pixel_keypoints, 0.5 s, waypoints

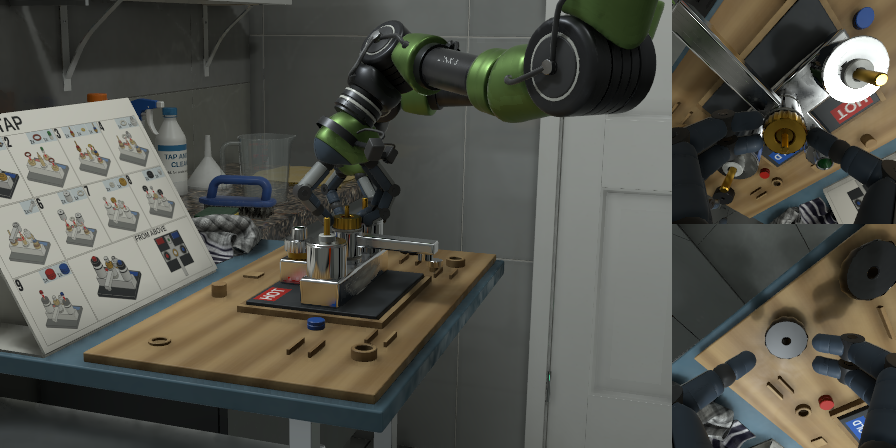R 29 2 1576, -1 98 20, 63 16 -76, 49, tips 0 -34 131, 12 33 132, -12 33 132. L 16 3 1280, 0 98 21, -93 8 -37, 38, tips 0 29 129, 12 -26 131, -12 -26 130. Base. Camera 379, 0 -98 -21

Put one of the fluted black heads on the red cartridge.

R517394500504496499529506501t500501501i500499500m500500500 L510369501501503499519498501t500488496i500510497m500509497 B500500500
